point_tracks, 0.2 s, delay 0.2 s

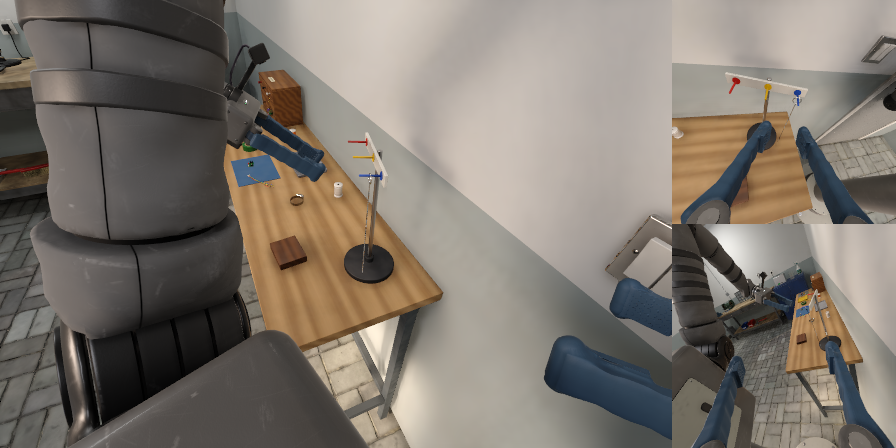R 189 73 218, -60 -28 75, 80 -13 59, 124. L -39 -105 539, 80 45 40, 7 59 -81, 40. Camera 586, 0 -76 -65
0: (974.9, 482.5, 0.128)
1: (570.3, 369.5, 0.175)
2: (631.5, 298.9, 0.260)
10: (249.1, 121.7, 0.491)
11: (312.6, 169.8, 0.515)
12: (312.1, 154.8, 0.563)

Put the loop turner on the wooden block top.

0: (974.5, 482.2, 0.128)
1: (570.3, 369.4, 0.175)
2: (631.4, 298.9, 0.260)
10: (287.7, 139.0, 0.528)
11: (338.9, 191.4, 0.535)
12: (345.9, 173.7, 0.580)
